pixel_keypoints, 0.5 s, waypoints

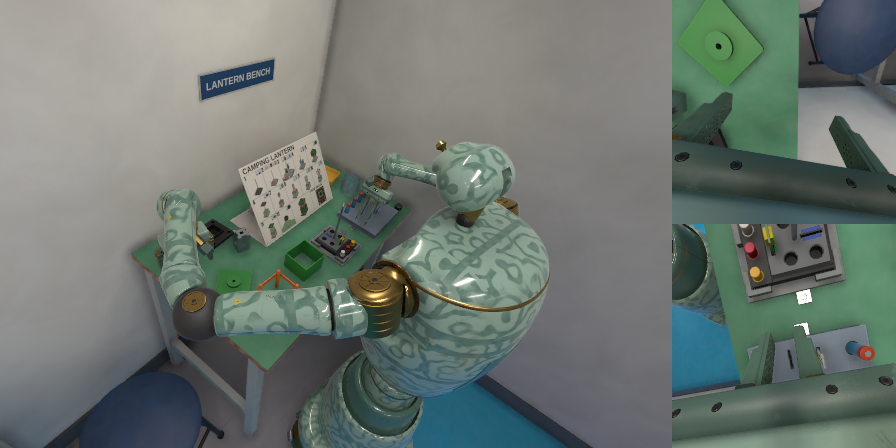R 111 -38 1303, -43 84 32, -80 -52 29, 23. L -400 107 921, -20 71 68, -75 34 -57, 110. Base. Camera 923, 20 -71 -67

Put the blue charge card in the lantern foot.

R557429580547471578539464577 L348512500 B500500500
